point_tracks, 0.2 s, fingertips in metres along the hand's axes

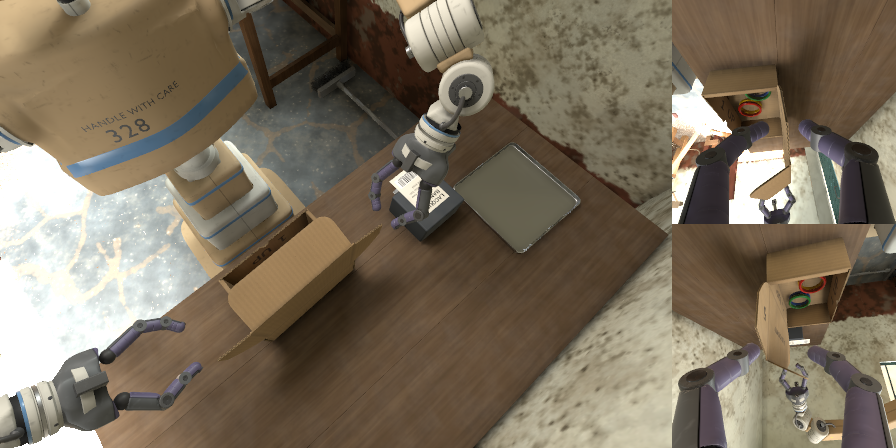R -225 184 499, 65 -15 74, -49 -83 26, 48, tips 0 -33 146, 0 32 147. L 90 -20 592, -34 69 64, 65 66 -37, 30, tips 0 23 146, 0 -23 147. Base. Camera 1585, -3 -36 -93
0: (84.1, 390.4, 0.410)
1: (190.7, 370.0, 0.491)
2: (173.4, 326.9, 0.508)
3 thumb: (0.000, -0.033, 0.146)
4 index: (0.000, 0.032, 0.147)
10: (421.1, 155.6, 0.515)
11: (397.0, 220.9, 0.583)
12: (376.8, 202.4, 0.601)
13 thumb: (0.000, 0.023, 0.146)
14 index: (0.000, -0.023, 0.147)
base: (0.000, 0.000, 0.000)

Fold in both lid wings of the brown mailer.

0: (102.4, 401.0, 0.404)
1: (202.8, 383.7, 0.493)
2: (182.3, 344.1, 0.518)
3 thumb: (0.000, -0.032, 0.146)
10: (417.9, 166.2, 0.524)
11: (394.4, 229.9, 0.591)
12: (374.8, 211.2, 0.610)
13 thumb: (0.000, 0.023, 0.147)
14 index: (0.000, -0.024, 0.147)
